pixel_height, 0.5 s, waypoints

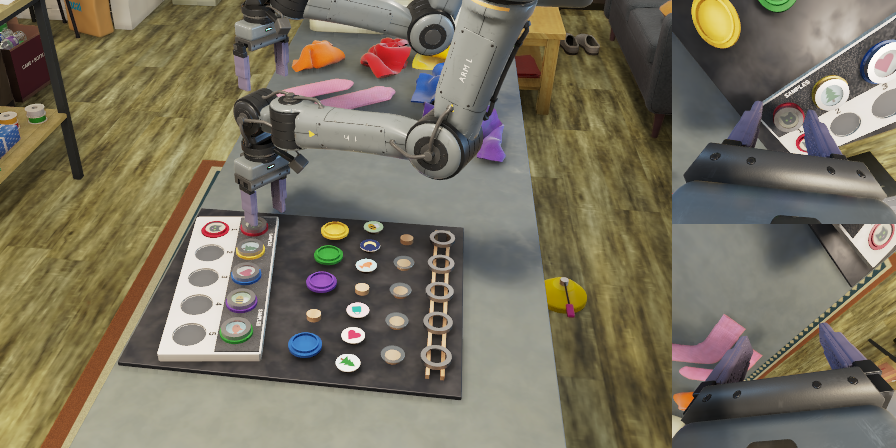R -156 622 1484, 0 100 0, -69 0 -73, 94. L -142 787 1221, 0 100 0, -71 0 -70, 58. Base. Camera 859, 0 56 83, 100 1 0

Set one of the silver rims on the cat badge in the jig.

R262075238500500500500 L362214072500500500500 B500500500
